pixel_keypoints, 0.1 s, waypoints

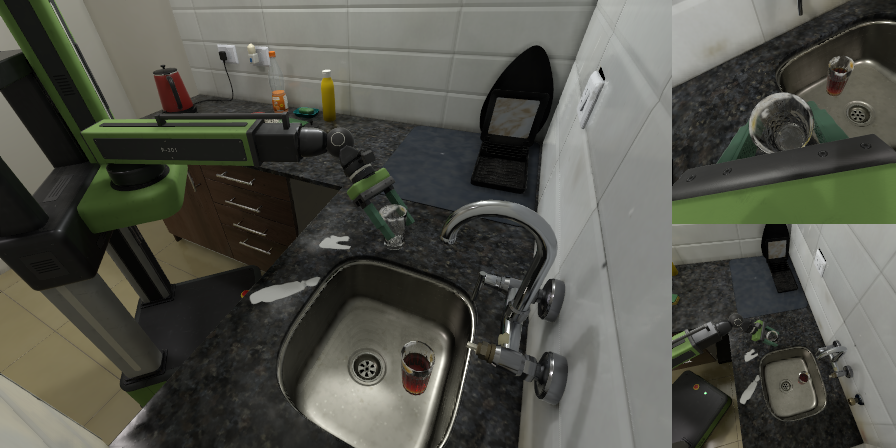R 153 8 771, 56 82 -7, -74 46 -50, 65. Camera 1408, -5 -77 -63

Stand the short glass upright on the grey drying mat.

R533444499571493496551514502
